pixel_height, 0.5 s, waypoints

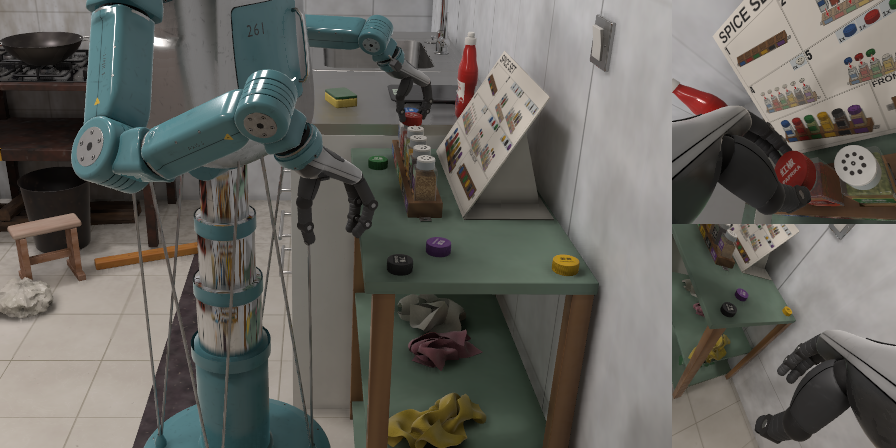R 1 467 1006, 0 100 0, 86 0 51, 54, tips 15 12 124, 21 81 126, 4 81 125. L 192 548 1841, 0 100 0, -86 0 -51, 40, tips 16 -17 124, 20 -72 126, 4 -72 125. Base. Camera 680, 1 41 91, 100 -1 0

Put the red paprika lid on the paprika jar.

R331229213500500500499t500501500i500500500m500500500 L412116126500514499485t501483497i499512498m500506498 B500500500
